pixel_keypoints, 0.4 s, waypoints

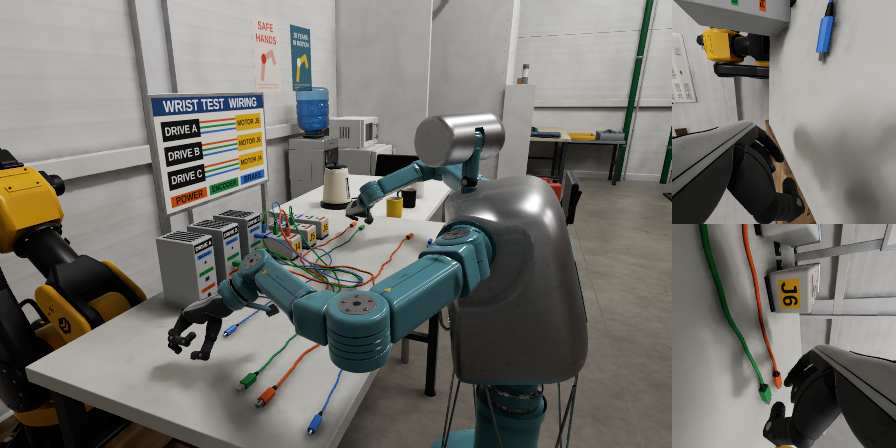R 103 -11 1649, 39 49 78, -85 -14 51, 15, tips 17 26 106, 17 68 108, 6 43 74. L -292 257 813, -31 87 -39, 89 12 -44, 15, tips 17 -26 106, 17 -68 107, 6 -43 74. Base. Camera 530, -2 -95 -30

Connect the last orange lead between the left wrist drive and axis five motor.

R514470500530495498520493502t500500500i500500500m500500500 L374611500355702499340694502t500500500i499500500m500500500 B475500500
